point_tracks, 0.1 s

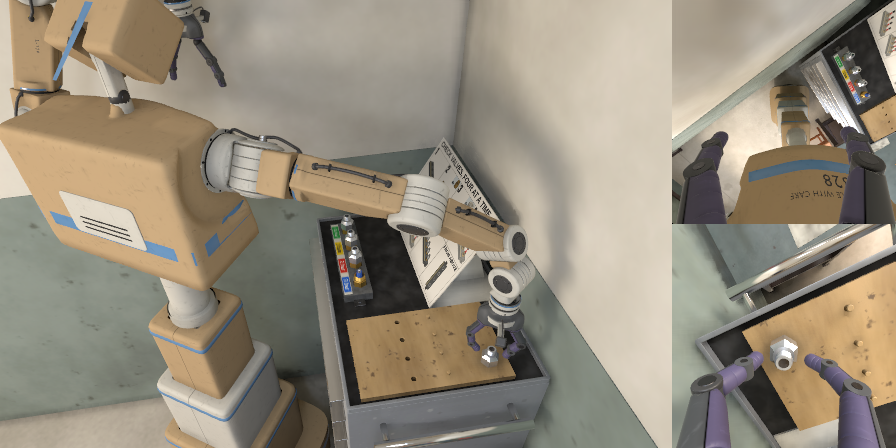R 349 281 1028, 5 78 63, -94 -17 28, 47, tips 0 -32 146, 0 32 147. L -341 -358 1123, 6 78 63, 91 22 -36, 126, tips 0 75 146, 0 -74 147. Base. Camera 941, -6 -78 -63
0: (500.1, 313.4, 0.953)
1: (506.5, 352.1, 1.019)
2: (475.3, 344.7, 1.038)
3: (0.000, -0.032, 0.146)
4: (0.000, 0.032, 0.147)
10: (182.9, 25.6, 1.048)
11: (220.3, 80.2, 1.097)
12: (172.5, 73.8, 1.149)
13: (0.000, 0.075, 0.146)
14: (0.000, -0.074, 0.147)
base: (0.000, 0.000, 0.000)

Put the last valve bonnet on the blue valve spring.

0: (498.5, 319.1, 0.966)
1: (505.1, 356.9, 1.031)
2: (474.1, 349.4, 1.051)
10: (183.3, 25.6, 1.048)
11: (220.6, 80.1, 1.097)
12: (172.9, 73.8, 1.149)
